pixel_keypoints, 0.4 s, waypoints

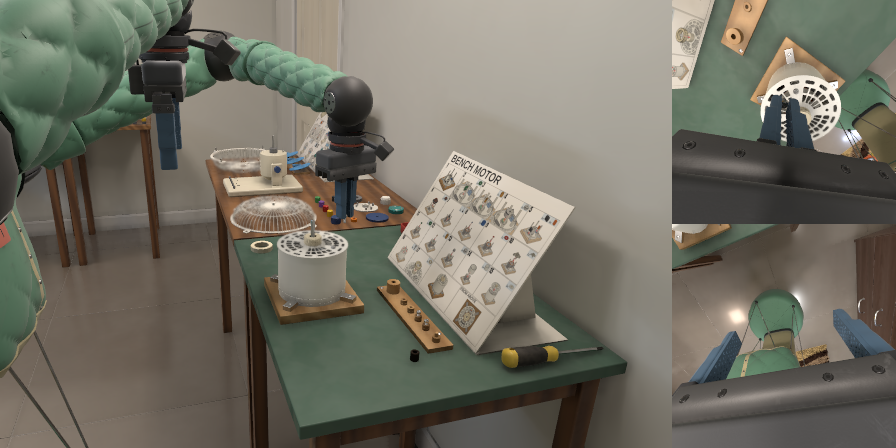R -229 -103 744, -3 94 35, 22 35 -91, 110. L 17 -25 1030, -2 93 35, -80 20 -57, 8. Camera 540, 3 -94 -35

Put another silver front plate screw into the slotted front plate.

R329254500339374500333405500 L483366509479459508485456508
